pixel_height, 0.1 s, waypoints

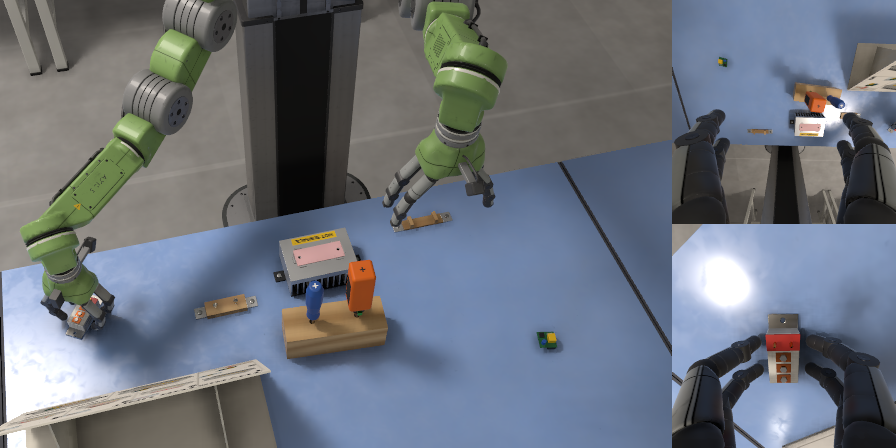R -424 1296 724, 0 100 1, 96 0 -28, 49, tips 18 -33 147, 18 33 147, -18 33 147, -18 -33 146. L 199 899 709, 0 100 0, -96 0 -28, 126, tips 18 74 147, 18 -74 147, -18 -74 147, -18 74 147. Base. Camera 1319, 4 81 59, 100 -5 0

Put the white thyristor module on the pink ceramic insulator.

R082311023500500500501t500500500i500501500m500500500r500501501 L438199419500500500500 B501500500
